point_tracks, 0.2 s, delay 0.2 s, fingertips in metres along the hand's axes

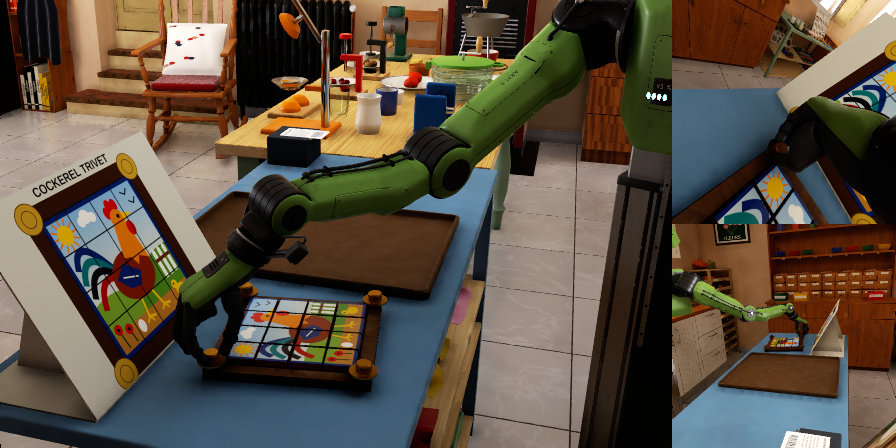R -172 173 1075, -2 93 37, -93 12 -35, 19, tips 15 30 124, 25 63 126, 6 65 125, -10 43 56. Base. Camera 605, 1 -93 -37
0: (207.4, 269.3, 1.030)
1: (224.8, 345.4, 1.081)
2: (197.1, 350.3, 1.068)
3 thumb: (0.015, 0.030, 0.124)
4 index: (0.025, 0.063, 0.126)
5 middle: (0.006, 0.065, 0.125)
6 ring: (-0.010, 0.043, 0.056)
base: (0.000, 0.000, 0.000)

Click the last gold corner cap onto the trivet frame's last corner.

0: (207.5, 241.8, 1.016)
1: (235.4, 318.3, 1.072)
2: (186.6, 326.3, 1.050)
3 thumb: (0.015, 0.015, 0.124)
4 index: (0.024, 0.079, 0.125)
5 middle: (0.006, 0.078, 0.125)
6 ring: (-0.010, 0.042, 0.062)
base: (0.000, 0.000, -0.001)
